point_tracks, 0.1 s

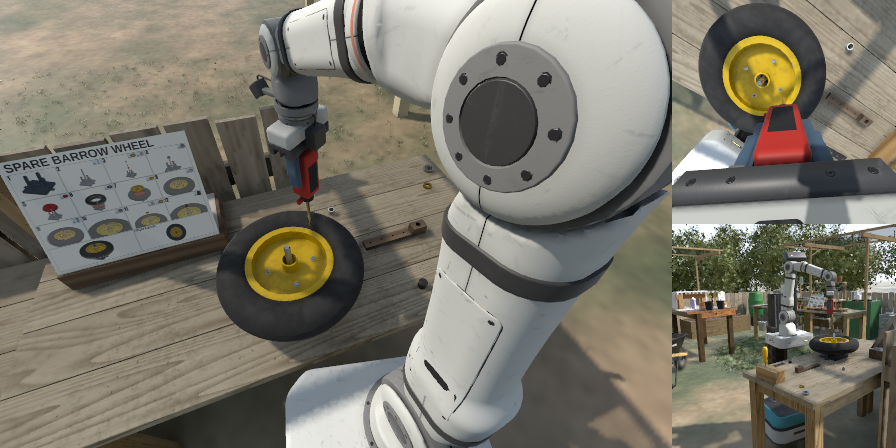R -62 -98 572, 1 65 76, 54 -64 54, 42. Base. Head -7 49. Camera 757, 0 -66 -75
0: (297.0, 115.9, 0.481)
1: (293.7, 181.7, 0.555)
2: (312.6, 164.4, 0.589)
base: (0.000, 0.000, 0.000)
head: (-0.128, 0.854)

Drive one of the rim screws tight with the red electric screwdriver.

0: (261.6, 129.7, 0.473)
1: (265.2, 193.5, 0.549)
2: (281.4, 177.6, 0.579)
